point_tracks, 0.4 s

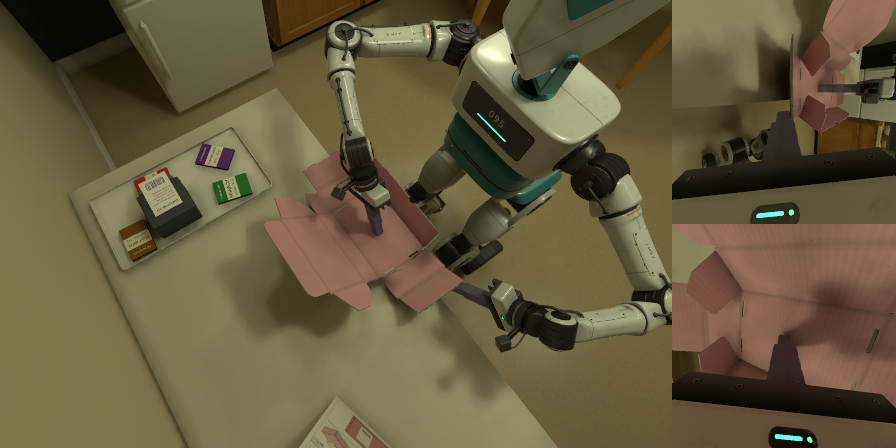R 115 16 1090, 24 70 67, -51 -50 70, 0. L 295 153 985, -54 -22 81, -48 -71 -51, 0. Base. Camera 1808, 1 -38 -92
0: (368.5, 196.5, 1.009)
1: (378.8, 230.8, 1.083)
2: (374.6, 227.1, 1.097)
10: (495.6, 302.9, 0.887)
11: (452.3, 281.9, 0.980)
12: (454.9, 287.0, 0.990)
base: (0.000, 0.000, 0.000)

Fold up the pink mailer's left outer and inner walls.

0: (369.0, 198.8, 1.021)
1: (379.3, 232.0, 1.096)
2: (375.1, 228.2, 1.110)
10: (461.9, 284.1, 0.887)
11: (424.9, 263.2, 0.984)
12: (427.6, 268.9, 0.993)
